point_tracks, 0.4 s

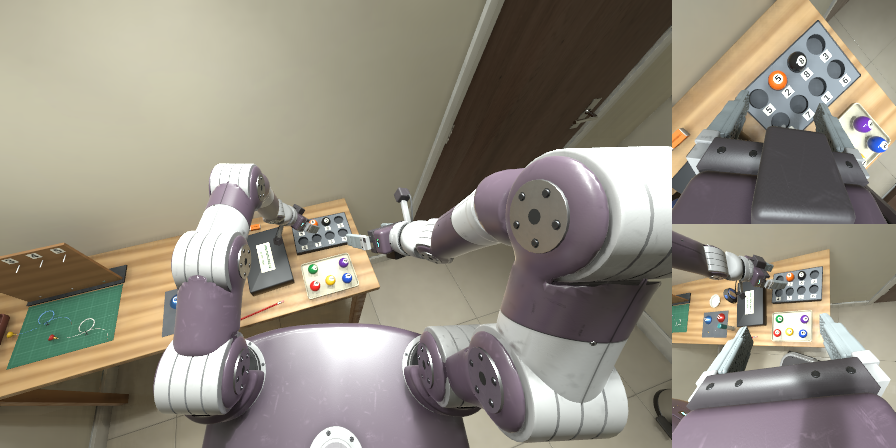R 82 26 657, -43 -2 90, 88 -24 42, 94. L -115 -6 990, 32 15 93, 79 51 -35, 94. Base. Camera 920, 0 -57 -82
0: (399.3, 236.4, 0.549)
1: (348.3, 239.5, 0.633)
2: (386.1, 227.7, 0.681)
10: (288.7, 216.0, 0.878)
11: (315.8, 229.3, 0.970)
12: (293.2, 214.0, 1.010)
base: (0.000, 0.000, 0.000)

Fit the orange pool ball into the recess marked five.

0: (399.3, 236.4, 0.549)
1: (348.2, 239.5, 0.633)
2: (386.0, 227.7, 0.681)
10: (290.6, 214.1, 0.887)
11: (313.8, 225.1, 0.985)
12: (297.8, 214.6, 1.013)
